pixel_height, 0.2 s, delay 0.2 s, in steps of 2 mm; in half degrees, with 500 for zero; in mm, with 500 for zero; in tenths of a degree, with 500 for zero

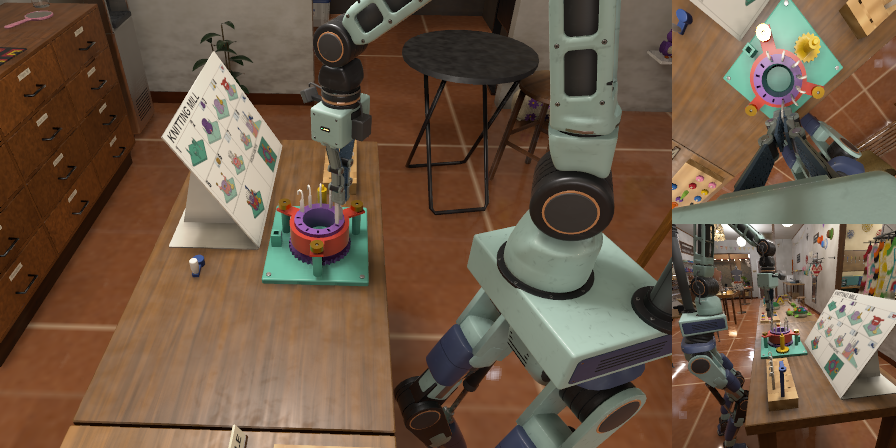R 11 546 768, 1 100 0, 53 0 85, 2. Base. Camera 1573, 0 63 78, 100 0 0

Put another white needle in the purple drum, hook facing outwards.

R339195509500500500498 B500500500
